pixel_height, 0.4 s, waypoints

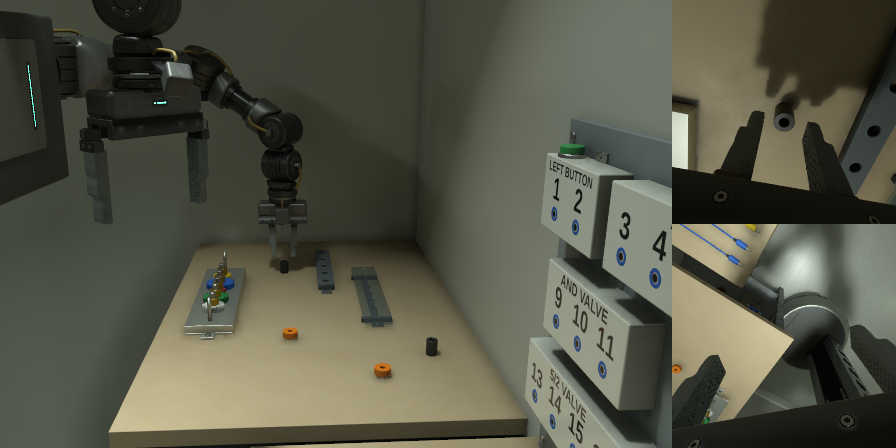R -198 160 670, 0 100 0, -64 0 -77, 110. L -123 464 1432, 0 100 0, 100 0 6, 35. Base. Camera 517, 0 27 96, 100 0 0

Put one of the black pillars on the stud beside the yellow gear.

R153200356 L283262024500500500500
